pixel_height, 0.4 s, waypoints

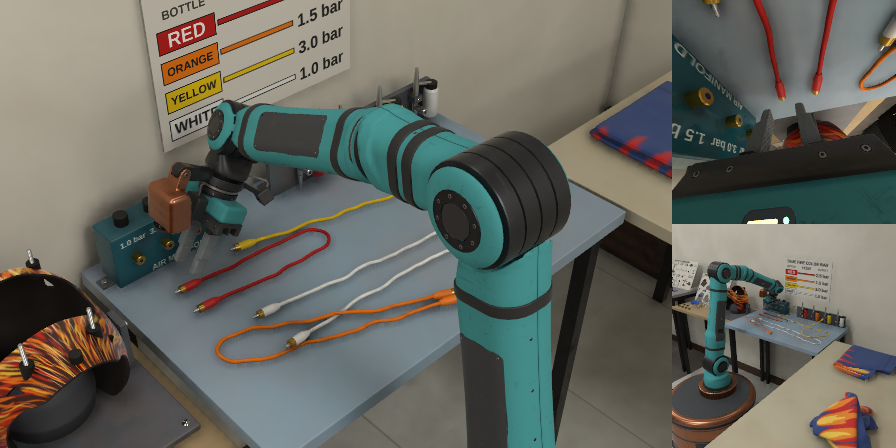R -242 935 1082, -40 85 -35, 67 0 -74, 32. Camera 992, -1 62 78, 100 1 0

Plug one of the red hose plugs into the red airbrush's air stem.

R189278021496543507500
